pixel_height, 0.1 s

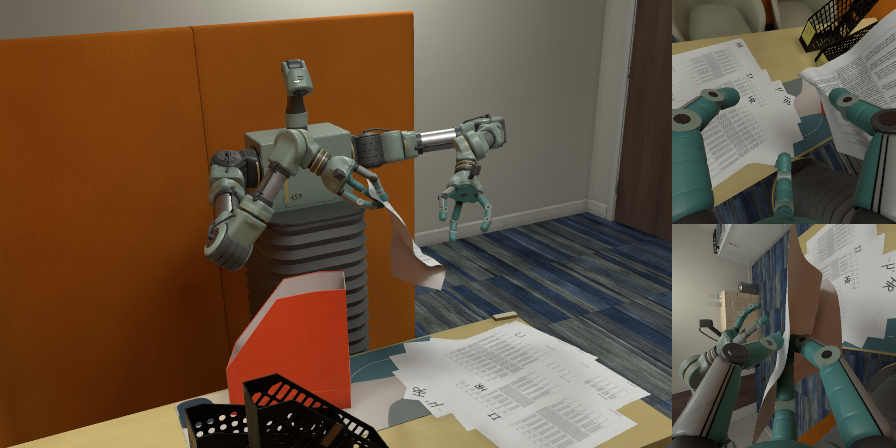R 82 479 1464, 83 55 -12, -50 82 29, 0, tips 0 -9 148, 6 5 149, -4 5 148. L 279 572 1506, -22 65 -73, -75 -59 -29, 100, tips 0 58 146, 50 -29 147, -51 -29 147. Camera 928, -2 34 94, 100 4 0

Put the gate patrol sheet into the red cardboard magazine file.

R374184486508516513556t500537471i458475453m537476457 L462223361492509519501t500500500i500500500m499500500
